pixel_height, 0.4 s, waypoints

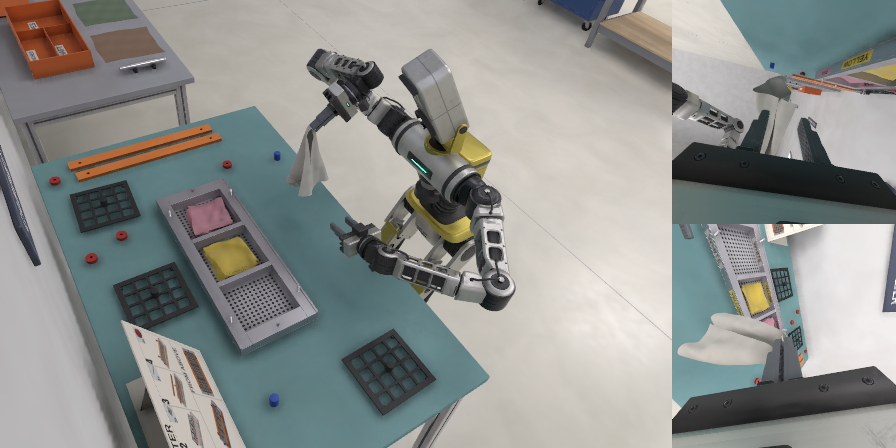R 26 886 1205, -69 57 -44, -48 -82 -31, 2. L 119 1092 1023, -53 24 82, -84 0 -54, 41. Base. Camera 1267, 7 73 68, 100 -9 0

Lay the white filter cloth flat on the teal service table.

R314125381500500500498 L339216179500506500500 B500500500
